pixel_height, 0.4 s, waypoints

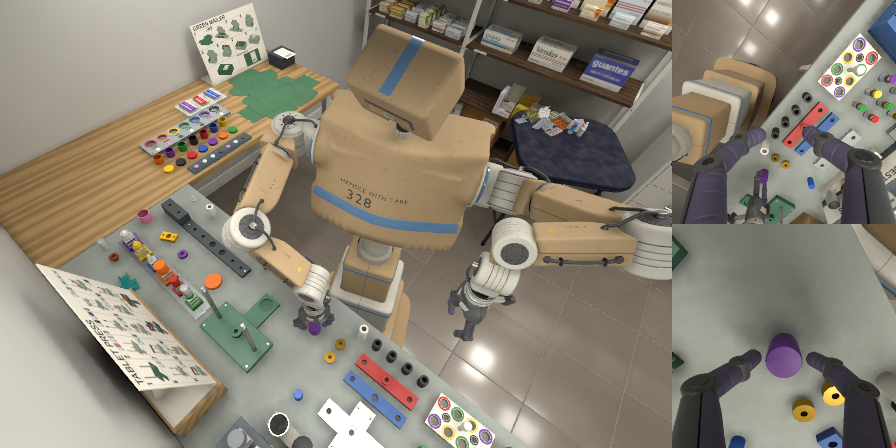R -26 1042 385, 0 100 0, 98 0 18, 47, tips 0 -32 146, 0 31 147. L 318 780 303, 0 100 -1, 4 -1 -100, 37, tips 0 27 146, 0 -27 147. Base. Camera 1081, 3 80 60, 100 -4 0

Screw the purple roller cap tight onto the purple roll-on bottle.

R314325033500500500473t500509501i500491500 L454320301500500500499t500499500i500500500 B500500500
